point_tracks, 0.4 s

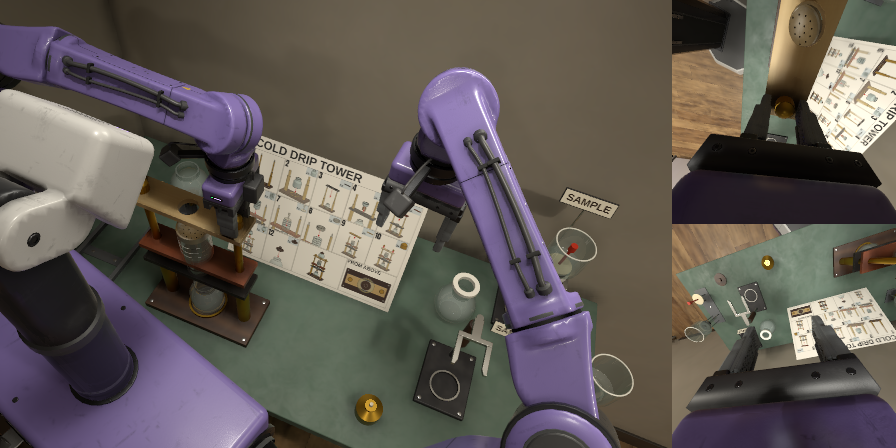R 105 4 673, -11 60 79, -89 -41 19, 74. L -166 -7 808, -11 60 79, 31 -74 60, 36. Base. Camera 1729, 11 -60 -79
0: (434.4, 165.8, 0.578)
1: (443.0, 240.1, 0.664)
2: (380.0, 212.3, 0.682)
10: (229.9, 168.8, 0.713)
11: (241.5, 206.4, 0.825)
12: (226.8, 231.3, 0.791)
base: (0.000, 0.000, 0.000)

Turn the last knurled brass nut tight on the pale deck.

0: (434.6, 165.9, 0.578)
1: (443.2, 240.2, 0.664)
2: (380.2, 212.4, 0.682)
10: (229.7, 168.3, 0.713)
11: (230.7, 211.0, 0.816)
12: (237.9, 226.1, 0.799)
